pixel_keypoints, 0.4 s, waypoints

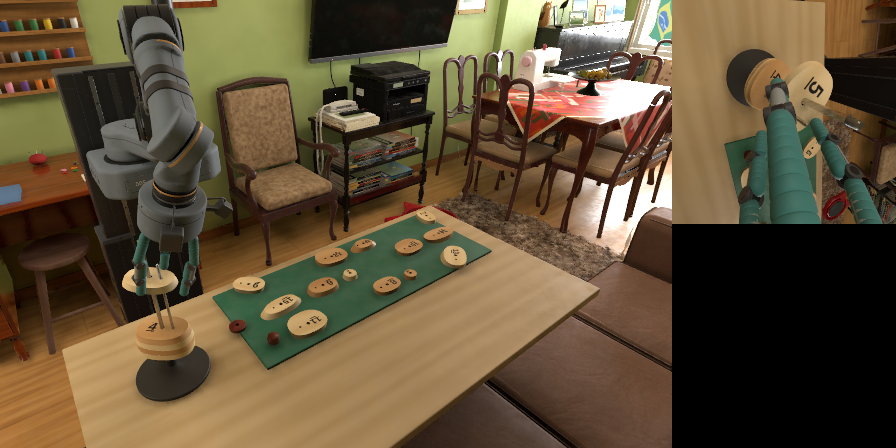R -313 101 789, -32 74 60, -92 -40 0, 67. Base. Camera 1526, -1 -87 -49

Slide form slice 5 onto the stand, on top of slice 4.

R339544531353624529313597529 B500500500
